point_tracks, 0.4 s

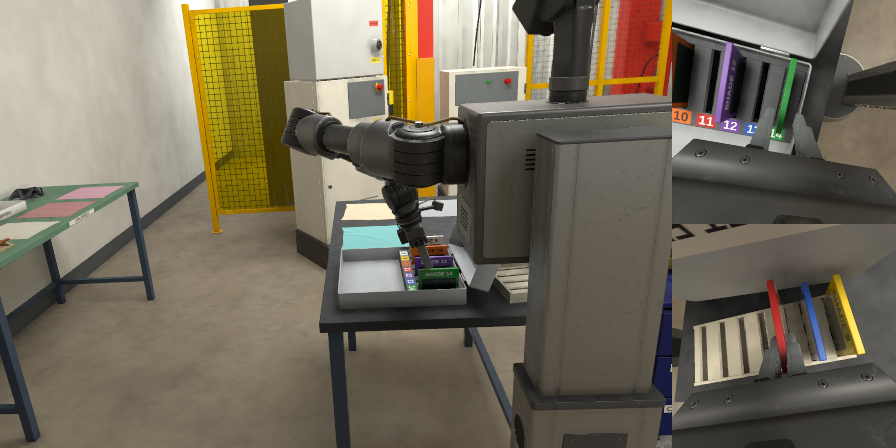R 539 53 1549, -56 80 21, -8 -30 95, 9. L 249 103 1399, 40 88 27, -4 31 -95, 28. Base. Camera 662, -6 -95 -31
0: (538.6, 208.5, 1.525)
1: (514.9, 242.0, 1.536)
2: (511.0, 238.9, 1.563)
10: (410.4, 222.2, 1.367)
11: (427.4, 264.1, 1.376)
12: (425.1, 257.5, 1.422)
base: (0.000, 0.000, 0.000)

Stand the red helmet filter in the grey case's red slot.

0: (545.8, 203.7, 1.511)
1: (520.2, 236.4, 1.523)
2: (516.6, 233.6, 1.547)
10: (418.1, 224.8, 1.315)
11: (435.6, 268.3, 1.325)
12: (433.0, 261.4, 1.370)
